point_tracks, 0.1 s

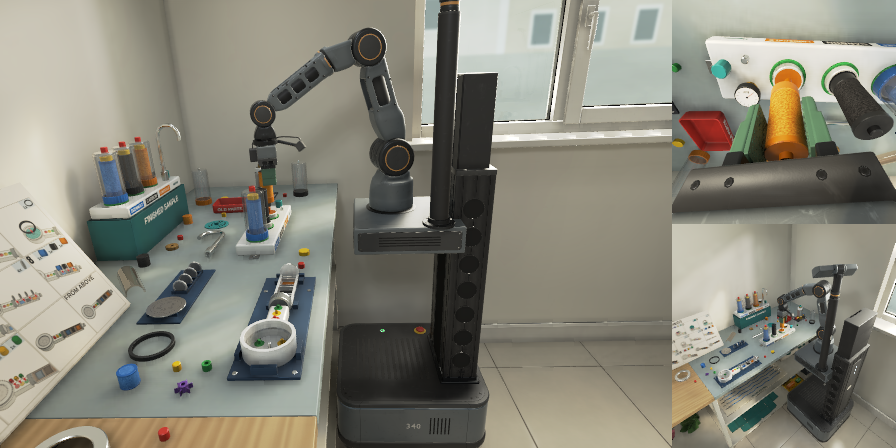R -197 -132 1190, 4 93 35, 20 34 -92, 37. Base. Camera 427, -4 -94 -35
0: (264.0, 137.1, 1.148)
1: (267.7, 176.0, 1.216)
2: (268.5, 180.6, 1.164)
base: (0.000, 0.000, 0.000)

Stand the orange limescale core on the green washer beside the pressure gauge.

0: (264.1, 138.5, 1.146)
1: (267.8, 177.8, 1.209)
2: (268.5, 181.6, 1.166)
